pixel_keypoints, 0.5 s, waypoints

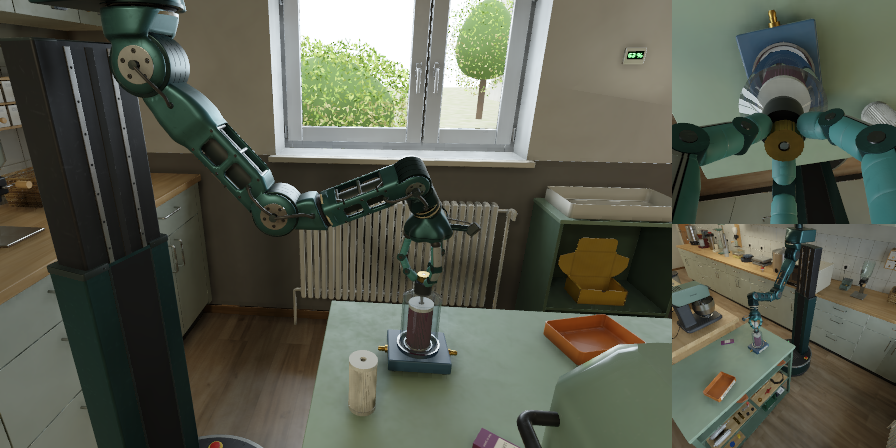R 193 114 896, 0 94 35, -73 24 -64, 23, tips 0 -19 152, 17 10 152, -18 10 152. Base. Camera 640, 0 -94 -35

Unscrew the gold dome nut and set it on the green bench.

R591501500583573499590582502t500511495i485490492m515491492 B500500500
